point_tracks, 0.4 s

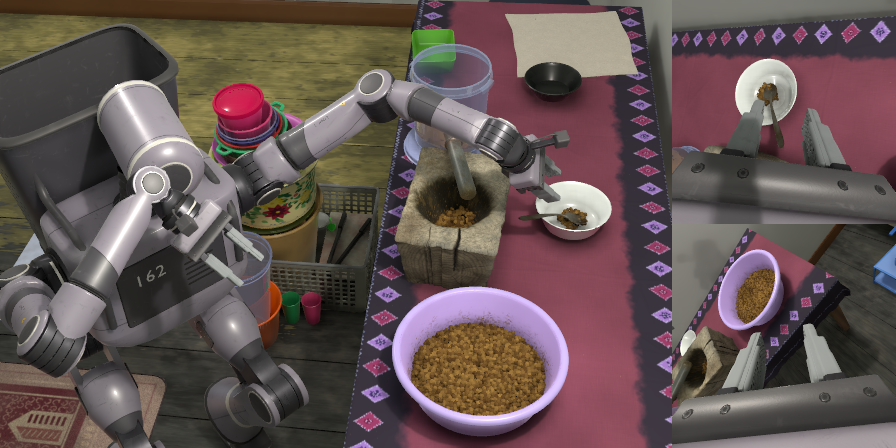R -151 72 1655, 73 64 23, -61 77 -18, 44. L 416 -77 1918, 62 36 70, -11 92 -38, 44. Camera 1492, -5 -73 -68
0: (189.1, 220.4, 1.627)
1: (256.4, 251.5, 1.661)
2: (232.5, 281.2, 1.649)
10: (520.4, 158.1, 1.834)
11: (550.1, 198.5, 1.906)
12: (550.9, 168.4, 1.930)

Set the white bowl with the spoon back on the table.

done
